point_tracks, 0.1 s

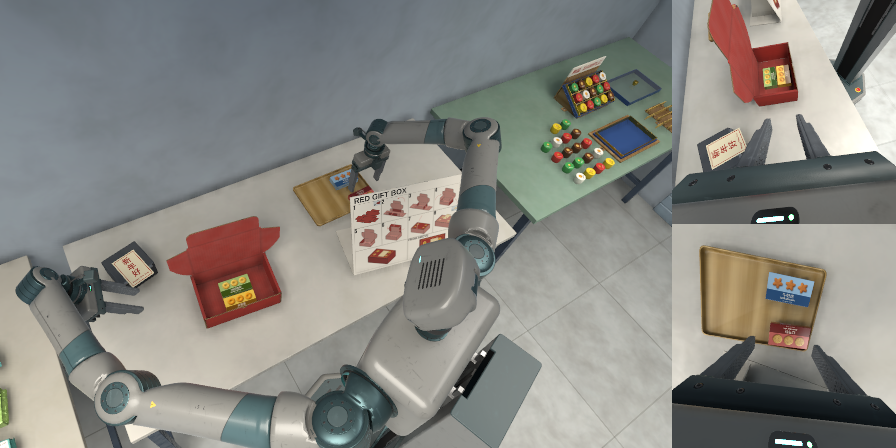R 104 -155 1728, -13 56 82, 83 -40 40, 106. L -541 207 1251, 46 27 85, 40 79 -47, 46. Base. Camera 1438, 12 -55 -83
0: (369.2, 160.0, 1.629)
1: (349.2, 187.6, 1.703)
2: (376.3, 175.4, 1.753)
10: (94.3, 293.7, 1.149)
11: (136.8, 310.5, 1.236)
12: (132.0, 289.3, 1.266)
base: (0.000, 0.000, 0.000)

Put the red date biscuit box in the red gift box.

0: (370.4, 165.5, 1.663)
1: (351.0, 192.3, 1.737)
2: (377.5, 180.1, 1.787)
10: (94.3, 293.6, 1.150)
11: (136.7, 310.3, 1.236)
12: (131.9, 289.2, 1.267)
